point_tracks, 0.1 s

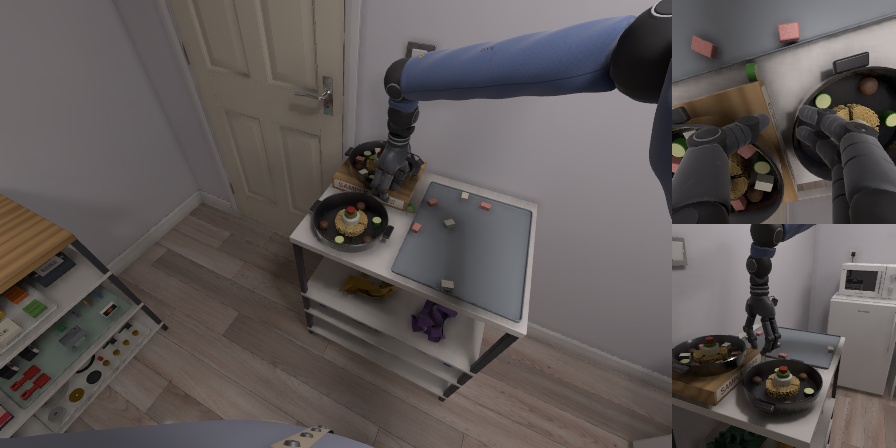R 172 -108 957, 0 66 75, -71 53 -46, 36, tips 0 -30 177, 15 28 178, -15 29 178. Camera 740, 0 -67 -75
0: (394.1, 158.4, 0.867)
1: (394.2, 185.2, 0.970)
2: (383.1, 193.5, 0.944)
3: (0.000, -0.030, 0.177)
4: (0.015, 0.028, 0.178)
5: (-0.015, 0.029, 0.178)

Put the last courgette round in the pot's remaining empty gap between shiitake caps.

0: (410.8, 161.7, 0.869)
1: (408.3, 187.4, 0.975)
2: (399.2, 197.3, 0.944)
3: (0.000, -0.031, 0.177)
4: (0.015, 0.030, 0.178)
5: (-0.015, 0.030, 0.178)
